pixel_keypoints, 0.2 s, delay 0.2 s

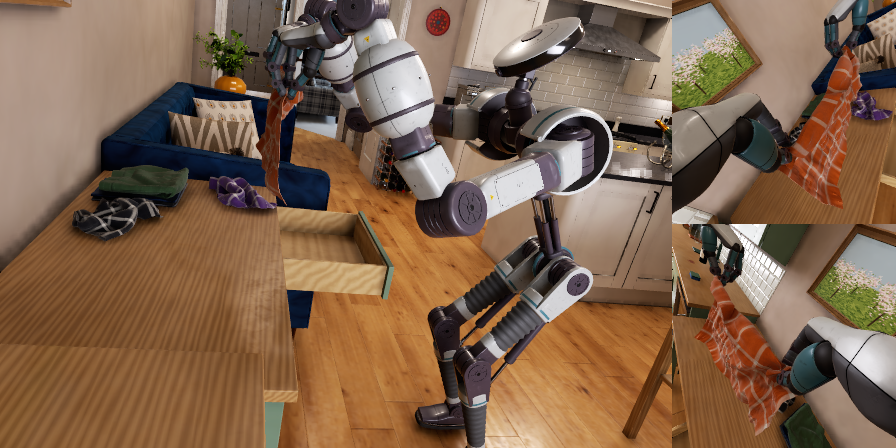R -165 -439 1435, -33 94 14, -57 -8 -82, 0, tips 21 50 152, 25 69 153, 5 65 155. L -108 -304 1112, -36 81 45, 78 53 -33, 0, tips 21 -46 153, 30 -63 155, 4 -58 153. Base. Camera 1436, 15 -92 -35

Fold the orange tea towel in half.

R454212516444273516439270516t505533484i503479491m501487493 L468217522453297521447291521t506462483i499527487m504510494 B500524501
